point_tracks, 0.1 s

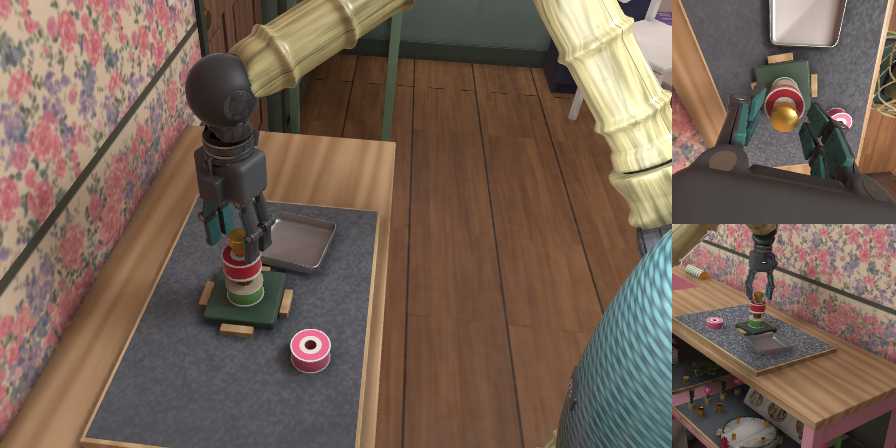R -140 17 844, -3 76 65, 85 36 -38, 56. Camera 730, 2 -75 -66
0: (230.2, 166.7, 0.766)
1: (217.1, 225.5, 0.859)
2: (259.0, 244.8, 0.830)

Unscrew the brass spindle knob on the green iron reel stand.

0: (230.2, 166.6, 0.765)
1: (227.5, 220.1, 0.868)
2: (249.3, 250.8, 0.818)
